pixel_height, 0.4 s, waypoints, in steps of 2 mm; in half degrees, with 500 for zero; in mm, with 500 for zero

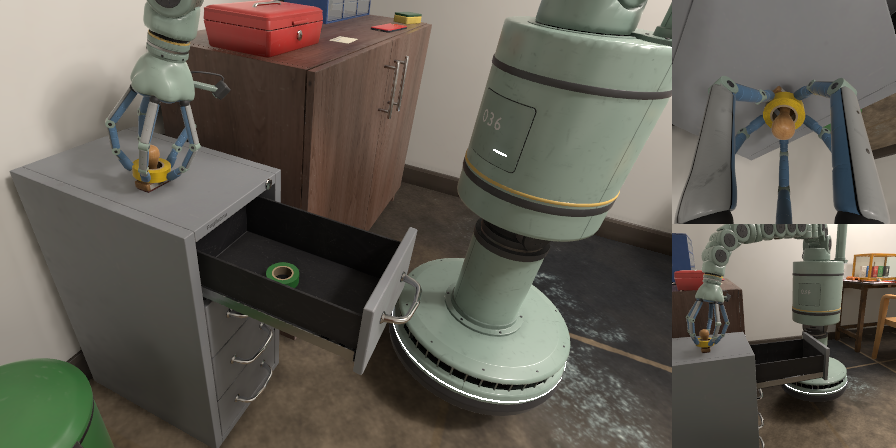R -296 339 647, -26 97 -3, -51 -17 -85, 56, tips 0 -33 191, 32 -10 190, 20 28 191, -20 28 191, -33 -11 191. Camera 994, 5 56 83, 100 -8 0

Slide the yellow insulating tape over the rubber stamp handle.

R152167327500500500504t500497500i503499500m501501500r498502500l499500500
